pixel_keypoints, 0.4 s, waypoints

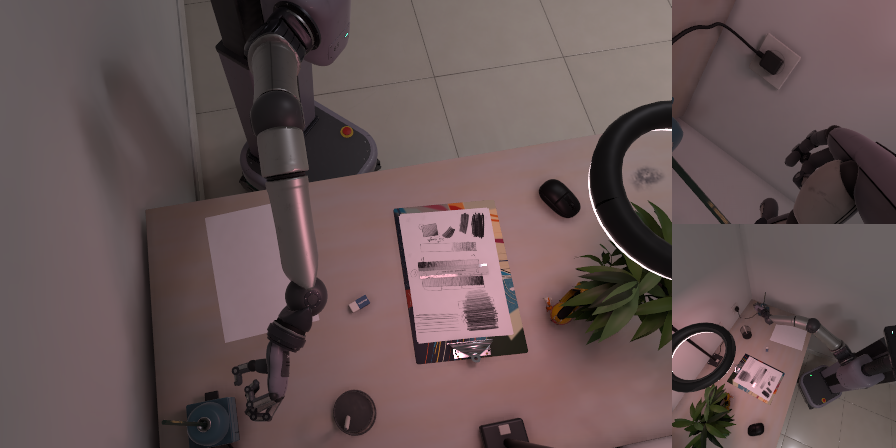R -159 286 812, -87 48 10, 42 84 -35, 24, tips 13 14 91, 14 64 91, 5 37 62, -9 34 55. Camera 1851, 1 -34 -94

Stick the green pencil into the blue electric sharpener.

R468709499400739499409777499t500500500i500500500m500500500r500500500
